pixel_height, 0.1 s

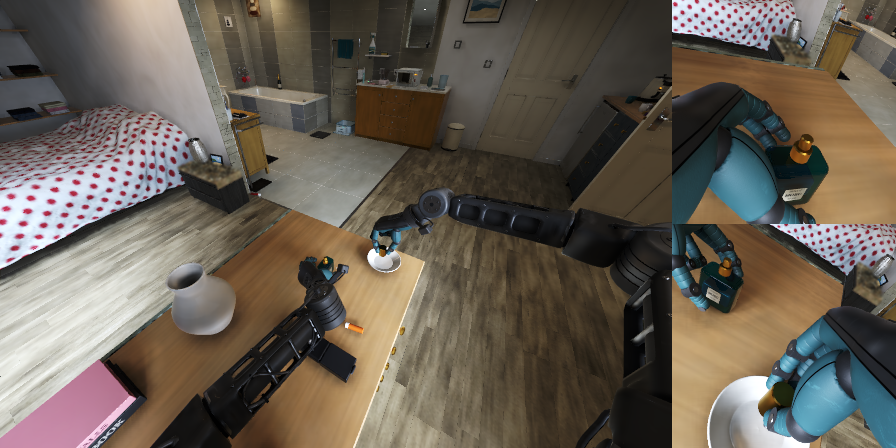R 145 514 485, -5 99 -9, -86 0 50, 15, tips 15 27 124, 25 57 126, 6 57 125, -10 43 56. L -36 553 439, 37 65 67, 87 2 -50, 71, tips 15 -3 125, 24 -90 126, 6 -89 125, -10 -41 65. Base. Camera 585, 0 65 76, 100 0 0

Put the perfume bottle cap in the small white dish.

R383254039500500500485t501516496i496487495m500495498r500499500 L323267032500500500499t500499500i500500500m500499500r500500500
